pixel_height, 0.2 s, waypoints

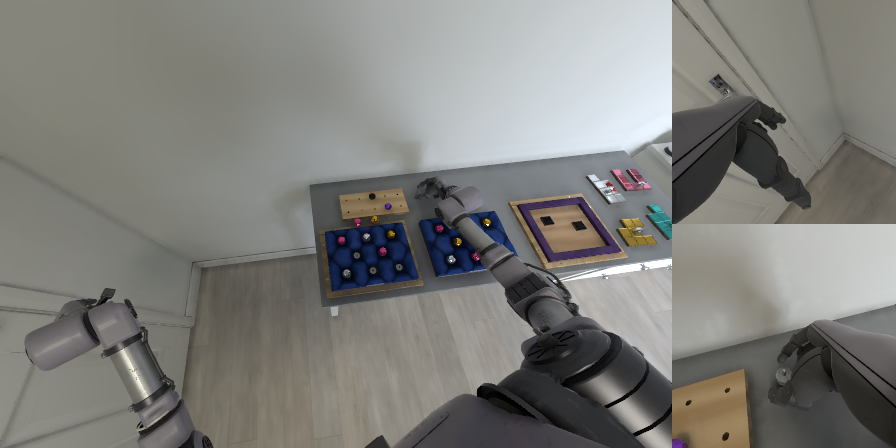R 332 764 530, -55 81 20, 45 8 89, 22, tips 15 21 124, 23 73 125, 5 43 74, -11 40 66, -27 38 59. L -581 634 69, -5 99 14, 97 9 -24, 96, tips 15 12 123, 26 -105 124, 5 -106 125, -16 -106 122, -40 -102 103. Base. Camera 802, 0 89 45, 100 0 0

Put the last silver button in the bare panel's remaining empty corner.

R420191029500500500499t499500500i500500500m500500500r500500500l500500500 L109311169t500500500
